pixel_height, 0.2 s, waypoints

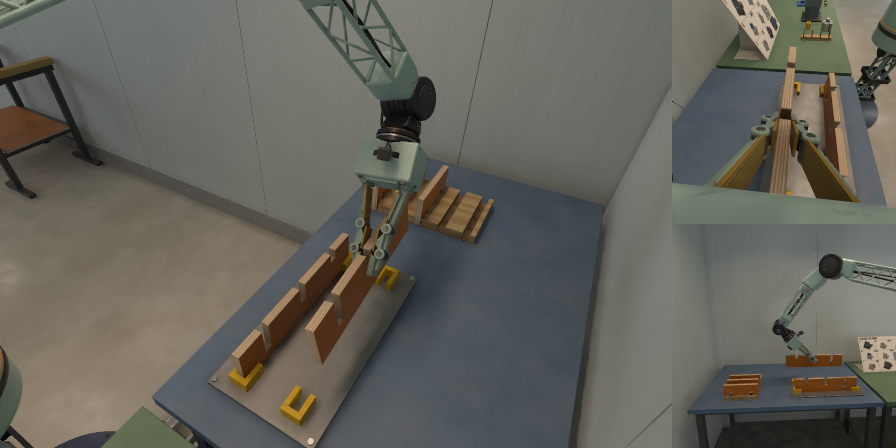R 57 557 564, -26 71 -66, -87 13 48, 18. Base. Camera 743, 0 63 78, 100 1 0

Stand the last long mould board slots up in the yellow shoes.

R351282163499504500491 B500500500
